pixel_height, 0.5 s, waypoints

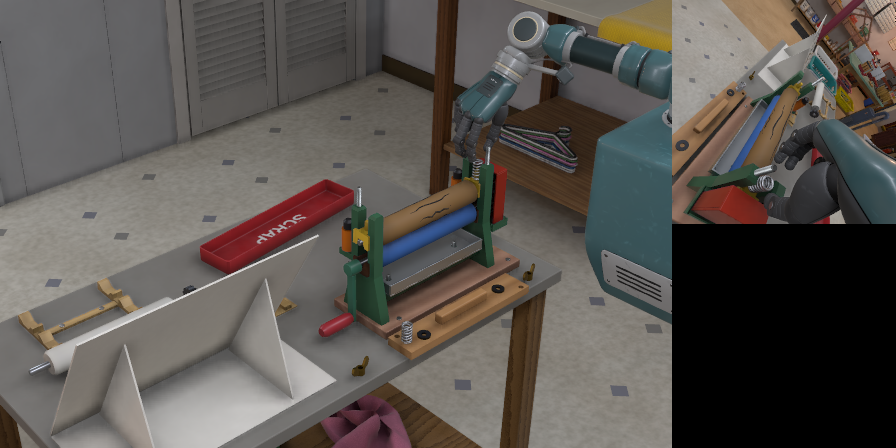R 254 867 1716, -10 99 11, -75 0 -66, 35, tips 15 22 125, 24 71 126, 6 72 125, -10 40 66, -22 39 59. Base. Camera 1116, 0 51 86, 100 1 0

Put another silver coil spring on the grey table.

R476160224500500500482t499509500i500489500m500491500r500500500l501500500 B500500500
